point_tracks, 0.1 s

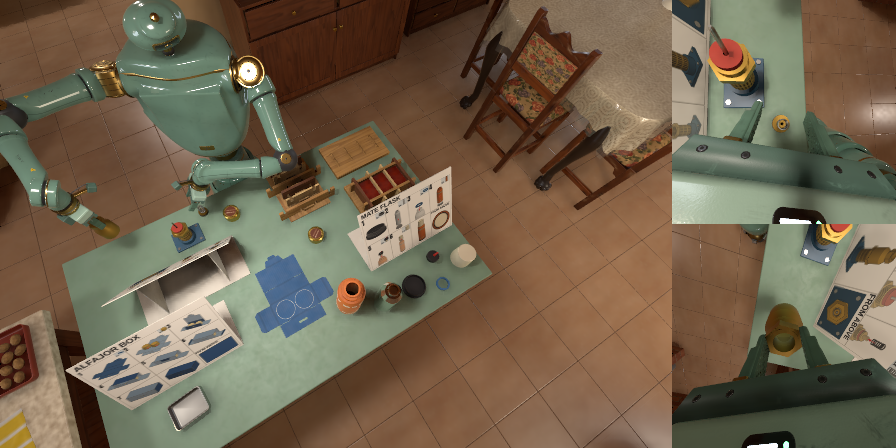R -814 -7 1098, -2 38 92, 86 48 -18, 42. L -585 -91 1304, -56 48 68, -30 -88 37, 58. Base. Camera 1303, 2 -40 -92
0: (68.4, 205.7, 0.987)
1: (88.0, 216.7, 1.103)
2: (101.4, 225.3, 1.092)
10: (197.6, 183.8, 1.222)
11: (188.3, 192.3, 1.319)
12: (191.0, 208.8, 1.290)
base: (0.000, 0.000, 0.000)

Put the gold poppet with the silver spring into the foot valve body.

0: (68.2, 205.6, 0.986)
1: (88.9, 217.3, 1.101)
2: (100.1, 224.6, 1.092)
10: (202.5, 186.7, 1.261)
11: (193.2, 194.6, 1.358)
12: (196.0, 210.8, 1.329)
